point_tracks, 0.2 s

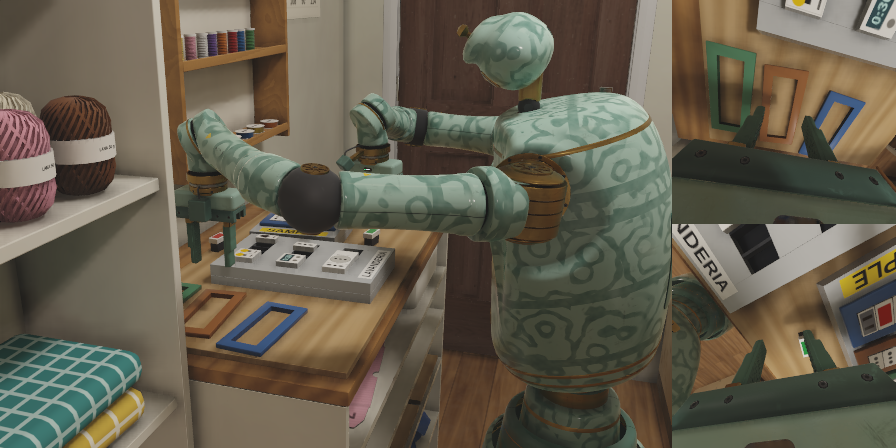R 80 -18 1458, 4 93 36, -86 -15 49, 53. L -212 57 1202, 0 95 31, 95 9 -29, 53. Base. Camera 532, 0 -95 -31
0: (372.3, 159.0, 1.415)
1: (388.9, 217.0, 1.440)
2: (358.1, 211.9, 1.476)
10: (207.7, 188.7, 1.165)
11: (231.1, 258.3, 1.191)
12: (193.1, 253.9, 1.212)
base: (0.000, 0.000, 0.000)

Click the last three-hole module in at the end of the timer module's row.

0: (382.6, 152.2, 1.472)
1: (399.6, 207.8, 1.497)
2: (371.6, 202.4, 1.539)
10: (207.8, 188.9, 1.165)
11: (231.1, 258.5, 1.191)
12: (193.1, 254.1, 1.213)
